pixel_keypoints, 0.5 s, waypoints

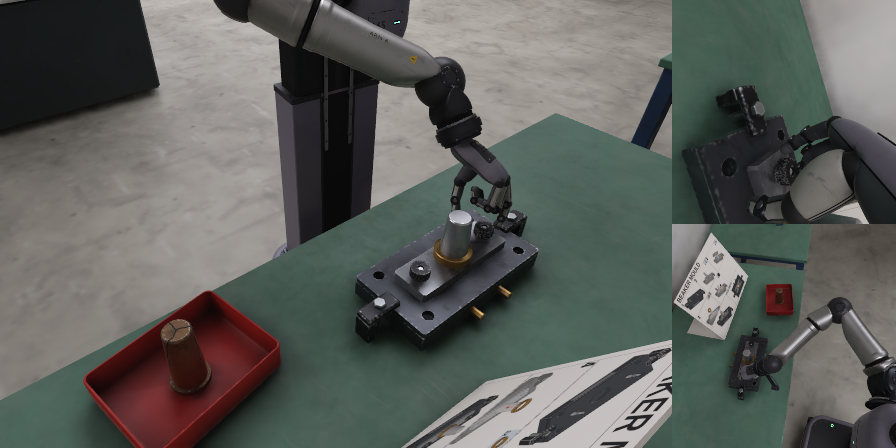R 211 -15 725, -13 88 46, 85 34 -40, 33, tips 13 10 105, 13 74 106, 6 37 62, -8 33 55. Base. Camera 515, 1 -77 -64

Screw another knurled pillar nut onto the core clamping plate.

R656378483619486483650502485t499499500i500495499m500500500r500500500 B500500500
